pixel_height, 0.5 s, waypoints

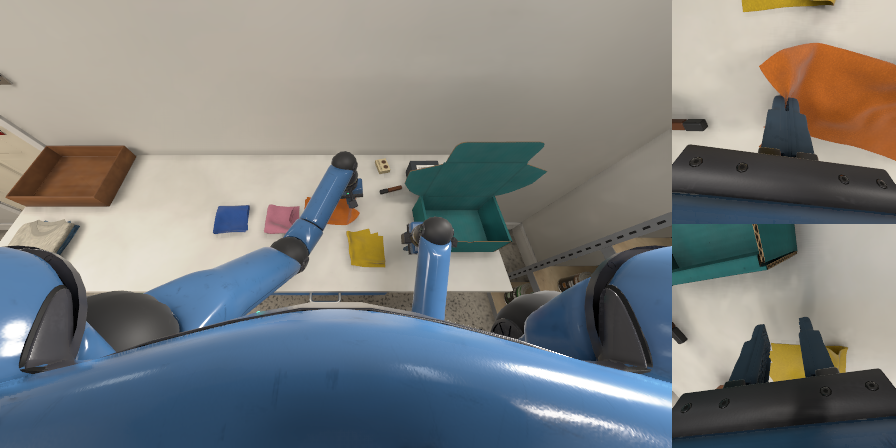R 248 720 297, 0 96 27, 0 27 -96, 34. L 61 739 467, 16 99 0, -99 16 0, 2. Base. Head 0 63. Camera 801, 0 89 46, 100 0 0

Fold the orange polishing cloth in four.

R407241081 L344200080499500485498 B500501500
